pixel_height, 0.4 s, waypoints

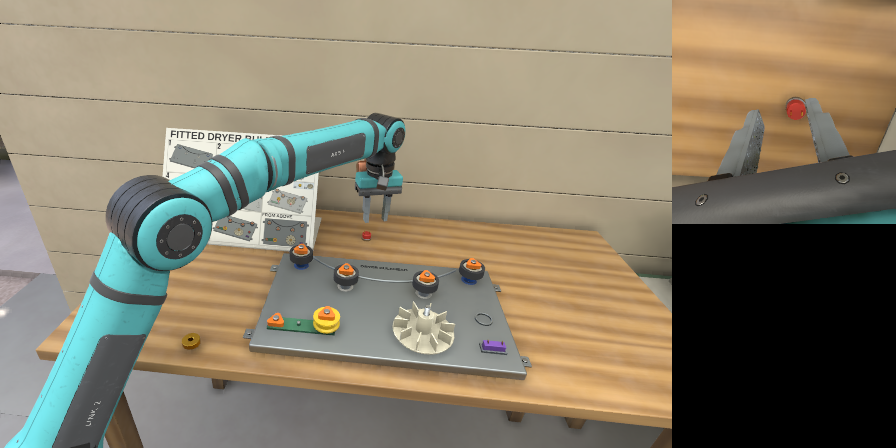R 122 505 915, 0 100 -1, -98 0 -21, 40. Camera 595, 2 50 86, 100 -4 0

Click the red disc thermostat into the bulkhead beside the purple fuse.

R367220058501516501500
